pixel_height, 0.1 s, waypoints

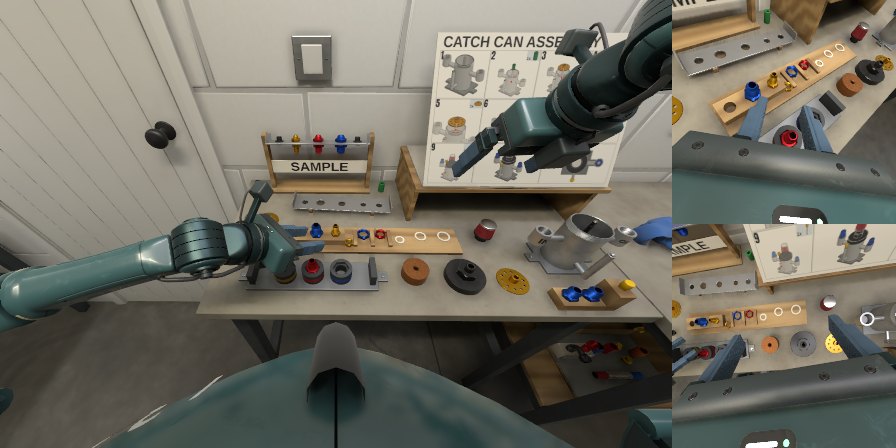R 249 211 331, -5 87 50, 100 0 9, 110. L -53 374 324, 61 56 55, 67 -1 -74, 43. Base. Head 0 46. Camera 472, 0 72 70, 100 0 0

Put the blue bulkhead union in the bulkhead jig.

R496165260501499501500 L312220100480465517500 B500500500 E499500
